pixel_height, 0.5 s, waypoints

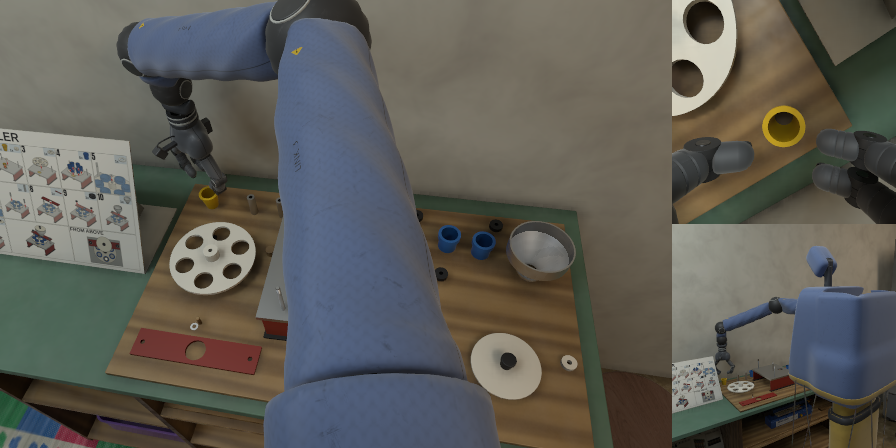R -335 811 764, 0 100 0, -68 0 73, 47, tips 0 -35 158, 15 34 160, -15 34 160. Camera 907, -3 79 61, 100 4 0

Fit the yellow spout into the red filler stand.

R207191059500500500501t500500500i500501500m500501500
